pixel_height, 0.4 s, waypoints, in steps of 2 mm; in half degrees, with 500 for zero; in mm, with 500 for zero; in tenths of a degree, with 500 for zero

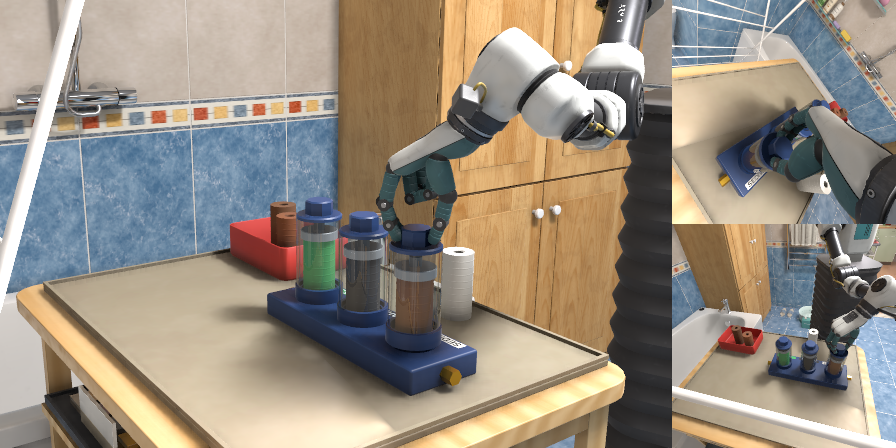R 99 253 935, 1 100 0, -88 1 48, 30, tips 16 25 124, 24 70 125, 6 70 125, -10 40 60, -21 39 54. Base. Camera 1244, 0 25 97, 100 0 0

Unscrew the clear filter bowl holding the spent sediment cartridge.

R416230495499396500486t498504499i499497499m500497499r499502497l500501498 B500500500
